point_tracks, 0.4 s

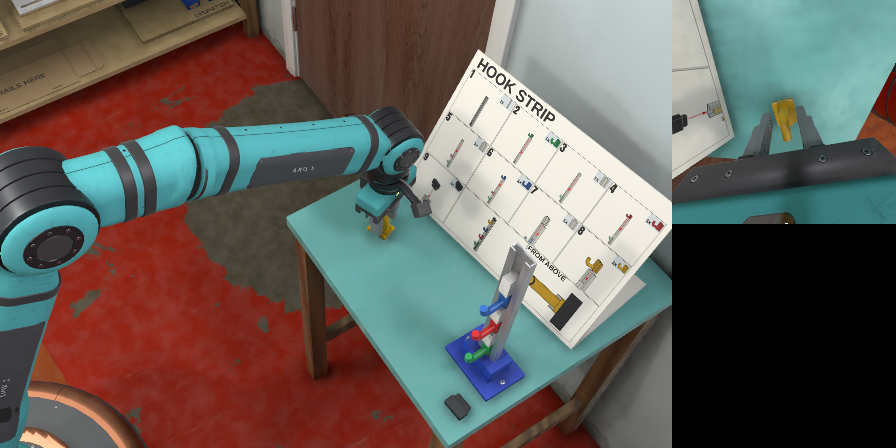R 85 -6 1446, 0 55 84, -62 66 -43, 34. Camera 1243, 0 -54 -84
0: (386.1, 179.4, 1.346)
1: (391.8, 209.5, 1.458)
2: (373.7, 229.4, 1.435)

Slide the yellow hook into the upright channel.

0: (386.2, 178.5, 1.343)
1: (386.3, 214.9, 1.448)
2: (379.6, 222.4, 1.439)
